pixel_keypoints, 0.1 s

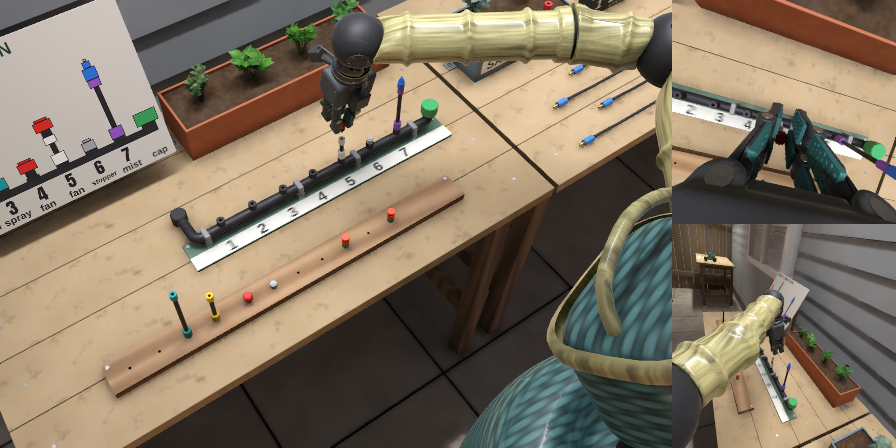R 4 -202 1355, -14 37 92, 83 -46 31, 15. Camera 1159, 0 -57 -82

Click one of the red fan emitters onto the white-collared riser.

R511291507497346508506339505
